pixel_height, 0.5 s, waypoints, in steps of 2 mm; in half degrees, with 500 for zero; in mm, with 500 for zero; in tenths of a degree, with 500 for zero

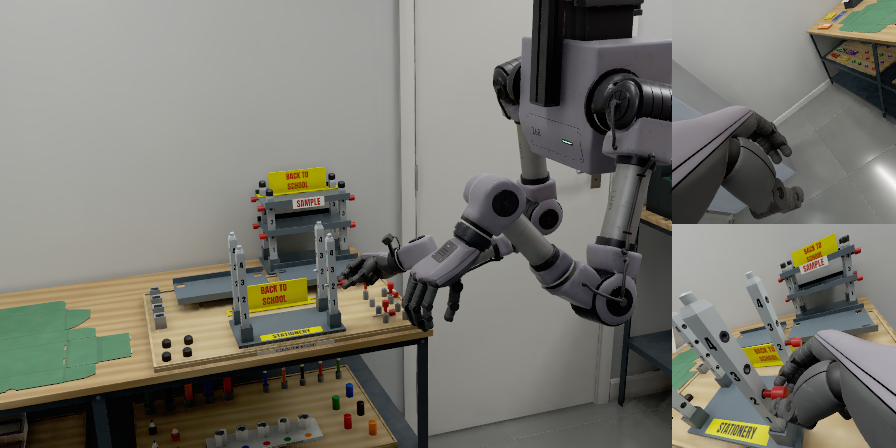R -4 759 1853, -80 56 -21, -25 1 97, 10, tips 15 34 125, 22 62 125, 5 57 126, -12 43 56, -28 40 51. L 142 553 1188, 0 100 -1, 96 0 28, 38, tips 15 -21 124, 23 -73 125, 5 -73 125, -13 -74 122, -34 -74 109. Base. Camera 1738, -1 31 95, 100 4 0

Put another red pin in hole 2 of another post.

R344282490500500500504t500498500i500502500m500502500r500499500l500500500 L433315593500500500501t500501500i500500500m500500500r500500500l500500500
